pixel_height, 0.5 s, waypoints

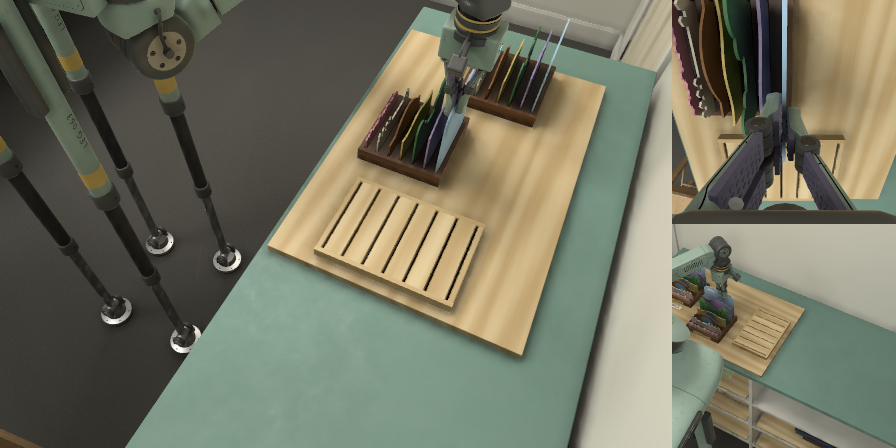R 200 623 676, 0 100 0, 90 0 -44, 2. Base. Camera 794, 0 82 57, 100 0 0

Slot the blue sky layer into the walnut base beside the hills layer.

R456103166500500500530
